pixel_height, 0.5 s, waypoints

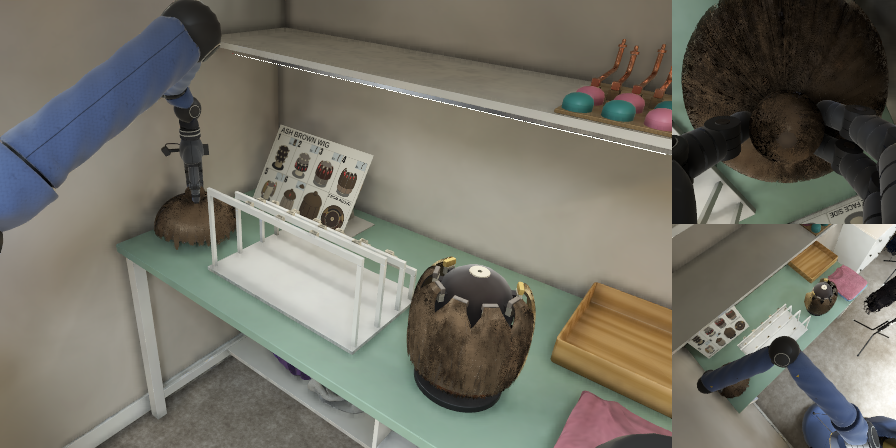R -404 703 1484, 1 100 0, -26 0 97, 46, tips 0 -35 176, 15 35 178, -15 33 178. Base. Camera 850, 2 47 88, 100 -5 0

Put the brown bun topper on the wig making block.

R208142313499499500485t500509498i500492498m500495499 B500500500
